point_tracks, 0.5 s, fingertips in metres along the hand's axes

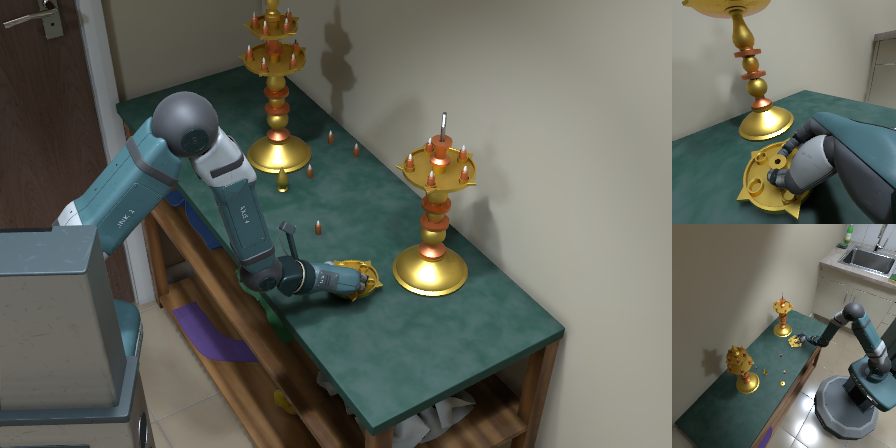R 32 102 1776, 27 2 96, 93 24 -27, 9, tips 15 30 124, 16 63 125, 6 44 72. Base. Camera 1253, 0 -76 -65
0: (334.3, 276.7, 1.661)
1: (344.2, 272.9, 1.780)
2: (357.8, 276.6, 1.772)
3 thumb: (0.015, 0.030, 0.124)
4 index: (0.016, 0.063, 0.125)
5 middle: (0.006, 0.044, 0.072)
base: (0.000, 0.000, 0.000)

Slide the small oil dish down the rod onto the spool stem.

0: (334.2, 272.2, 1.653)
1: (346.2, 269.2, 1.771)
2: (355.8, 271.7, 1.766)
3 thumb: (0.017, 0.047, 0.118)
4 index: (0.019, 0.046, 0.119)
5 middle: (0.006, 0.044, 0.067)
